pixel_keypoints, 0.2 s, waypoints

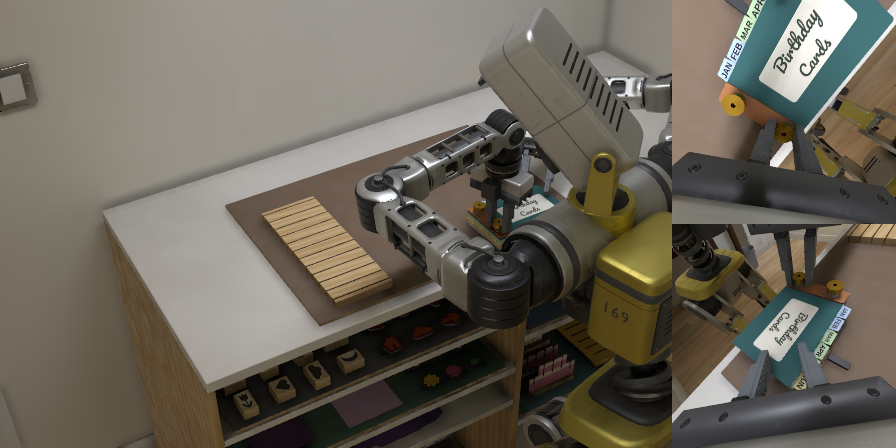R 406 -76 1969, -20 95 -24, -95 -14 27, 37. L 316 -3 1871, 5 81 59, 74 36 -56, 24. Base. Camera 1172, -5 -81 -59

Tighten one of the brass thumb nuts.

R705363500711447500683441500 L664418500665499503656493496 B500500500
